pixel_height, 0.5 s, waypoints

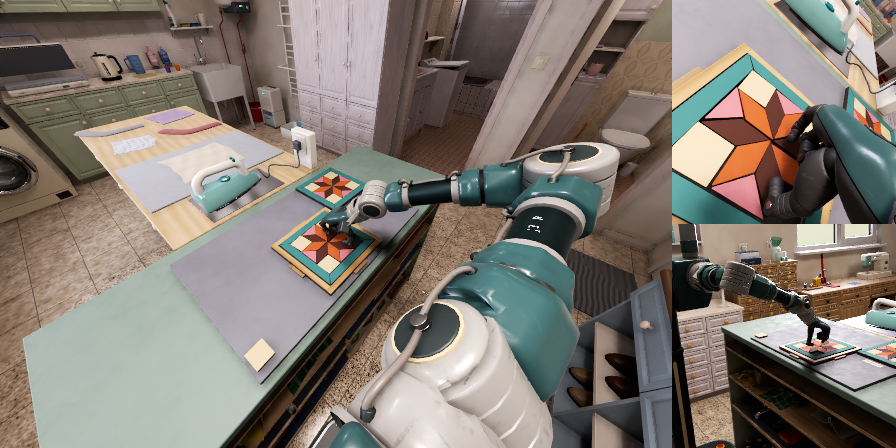R 1 529 476, 1 100 -1, -80 1 60, 28, tips 17 17 108, 16 76 108, 7 44 67, -10 40 59, -22 40 53. Base. Head -48 44. Camera 574, 0 70 72, 100 0 0

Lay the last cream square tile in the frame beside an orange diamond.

R312267064500432500506t499497501i499504503m500500506r500500506l500500504 B500500500
